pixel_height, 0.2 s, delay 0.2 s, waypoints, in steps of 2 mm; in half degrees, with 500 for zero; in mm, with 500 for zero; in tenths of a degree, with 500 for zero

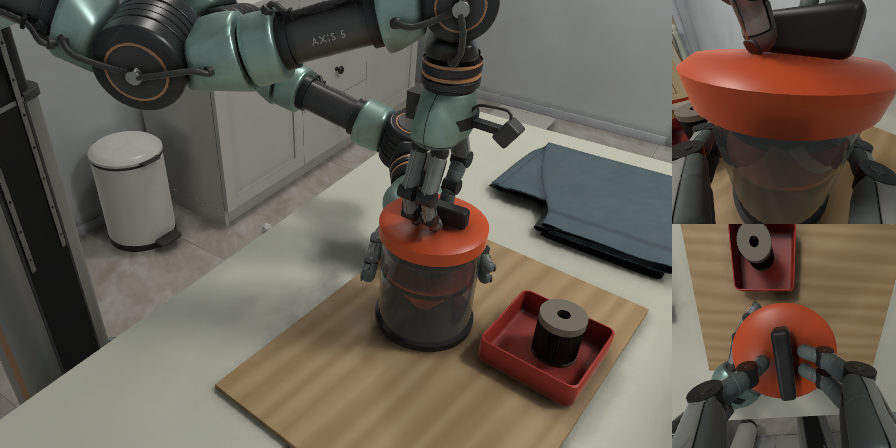R 115 390 596, 0 100 0, -60 0 -80, 30, tips 0 -24 145, 12 22 146, -12 23 146. L 114 487 603, 4 26 -97, -100 0 -5, 126, tips 0 74 146, 12 -73 147, -12 -73 147. Base. Camera 1372, 0 57 82, 100 0 0

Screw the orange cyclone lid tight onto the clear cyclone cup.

R437198497500500500527t500485500i500516500m500519500 L425261444500499500500t500501500i500500500m500499500 B501501500
